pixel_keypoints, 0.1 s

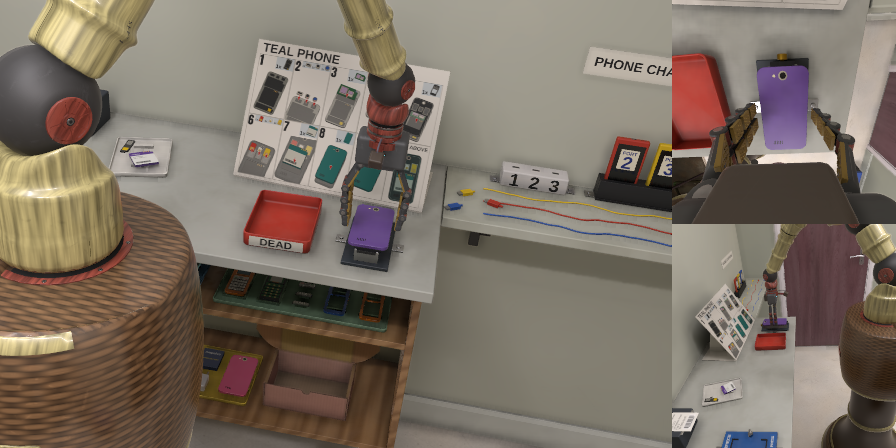R 71 -12 1473, -9 84 54, 98 16 -9, 87. Base. Camera 831, 9 -84 -53

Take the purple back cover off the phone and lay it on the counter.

R543409501513485500558497501 B500500500
